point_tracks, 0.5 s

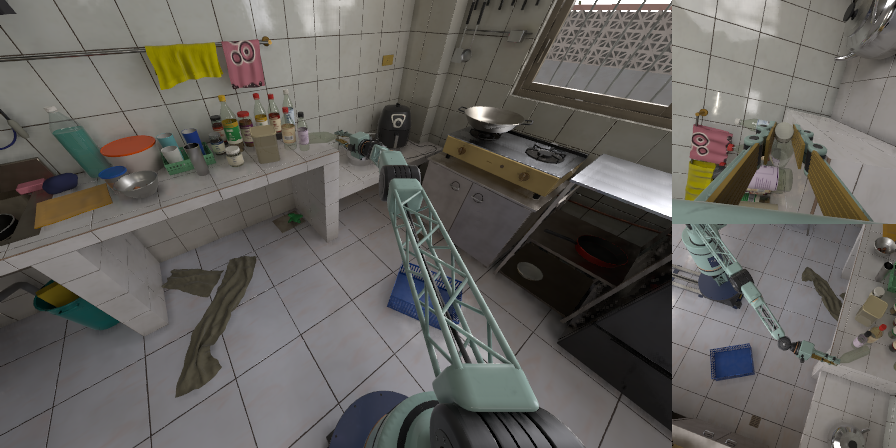R 18 -537 1382, -57 -49 66, 13 74 66, 32. Base. Head -4 44. Camera 1450, 0 -72 -69
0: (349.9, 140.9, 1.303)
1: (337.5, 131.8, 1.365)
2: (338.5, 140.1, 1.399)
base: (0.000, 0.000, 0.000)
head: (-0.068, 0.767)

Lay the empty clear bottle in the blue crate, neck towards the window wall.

0: (349.2, 141.9, 1.293)
1: (335.5, 134.1, 1.354)
2: (336.3, 140.6, 1.381)
